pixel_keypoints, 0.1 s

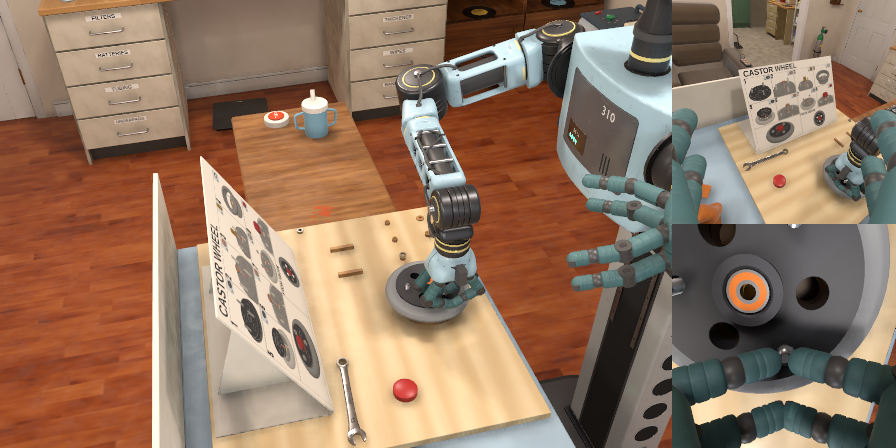R 203 145 1237, 5 79 62, 96 -20 18, 3, tips 19 -9 109, 19 10 109, -19 4 106, -19 -5 107. L 289 7 775, -87 1 49, 36 -67 65, 112, tips 19 66 131, 19 -66 131, -19 -66 131, -19 66 131. Base. Camera 942, -4 -79 -62

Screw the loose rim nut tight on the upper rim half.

R614544500605619501615616500t500498500i500500500m500502500r500499500 L863506500757453500743569500 B500500500
